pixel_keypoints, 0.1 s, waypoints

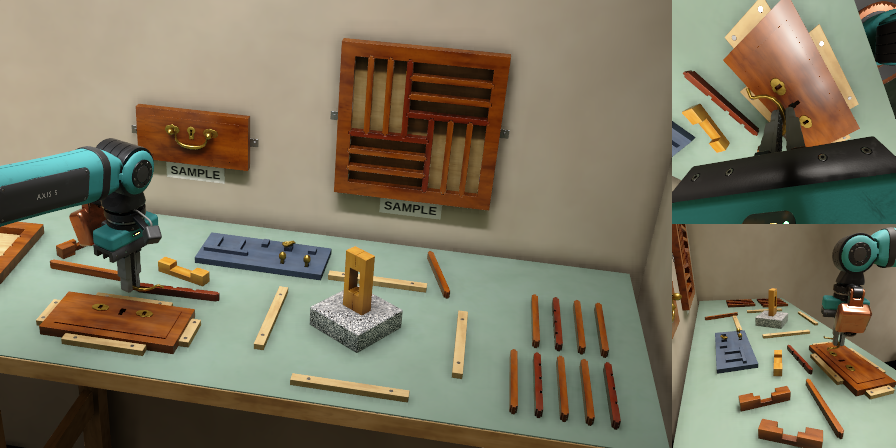R -364 103 1579, -5 88 47, -56 37 -74, 7. Camera 1777, 5 -89 -46

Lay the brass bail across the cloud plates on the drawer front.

R274518482281604481276613483
